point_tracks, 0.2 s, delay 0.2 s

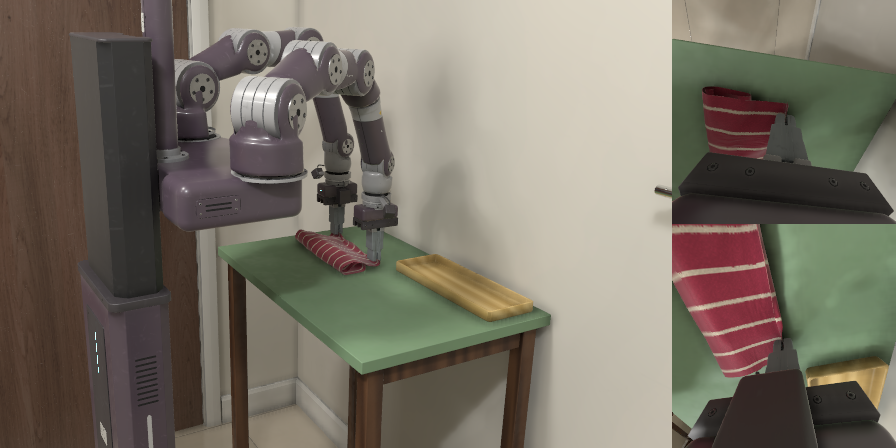R 91 73 1734, -2 96 29, 89 -12 44, 2. L 1 12 1912, -2 96 29, 89 -11 44, 2. Base. Camera 597, 2 -96 -29
0: (375.0, 205.1, 1.699)
1: (369.2, 254.4, 1.729)
2: (377.2, 253.1, 1.739)
10: (336.4, 183.0, 1.878)
11: (339.2, 227.1, 1.917)
12: (331.7, 228.1, 1.907)
base: (0.000, 0.000, 0.000)

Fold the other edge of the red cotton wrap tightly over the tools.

0: (373.8, 207.5, 1.699)
1: (364.5, 257.3, 1.725)
2: (379.7, 254.9, 1.744)
10: (335.8, 185.5, 1.878)
11: (341.4, 229.1, 1.923)
12: (328.4, 230.9, 1.906)
